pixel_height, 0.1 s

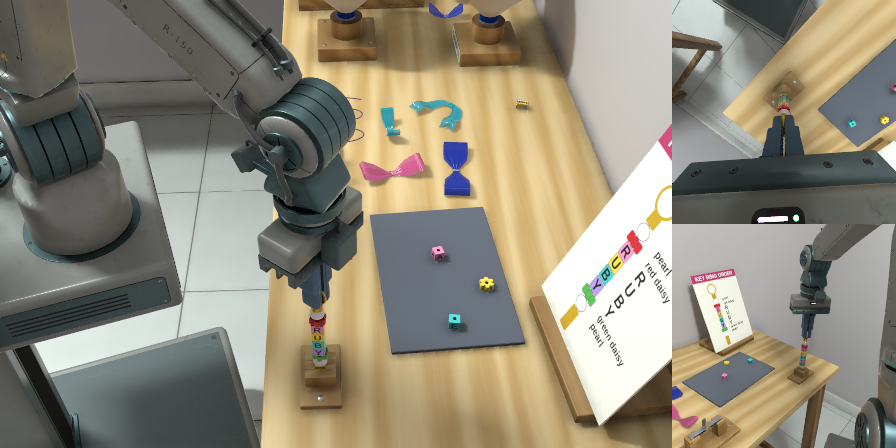R -35 637 538, 0 100 0, 61 0 79, 3. Camera 798, -2 70 71, 100 2 0

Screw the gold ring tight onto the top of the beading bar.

R315292160500528500497
